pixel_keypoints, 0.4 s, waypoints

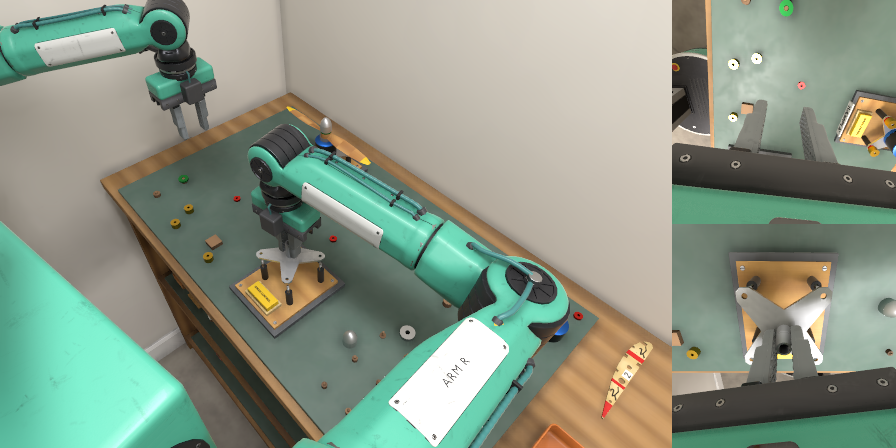R -82 41 825, -1 67 74, 80 45 -40, 15. L -279 -190 909, -1 67 74, 73 -50 46, 35. Base. Camera 769, 1 -67 -74

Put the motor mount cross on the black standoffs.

R449470514450536509459544516 L343271500 B500500500
